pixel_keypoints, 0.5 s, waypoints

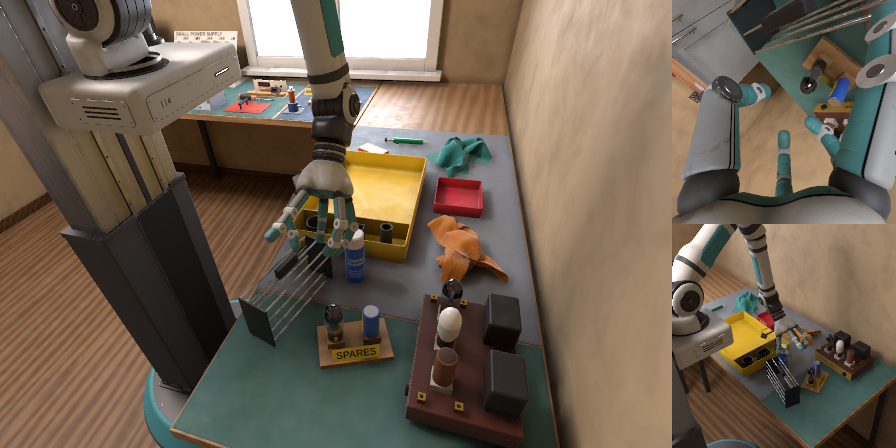R -34 38 639, -13 99 -2, 94 12 -31, 58, tips 0 -38 147, 109 -35 132, 21 29 147, -21 29 146, -107 -35 135. Base. Camera 632, -6 -78 -62

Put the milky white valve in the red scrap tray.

R527461436520577382577551442t500489500i503499497m507509500r493509500l497499497 B500500500
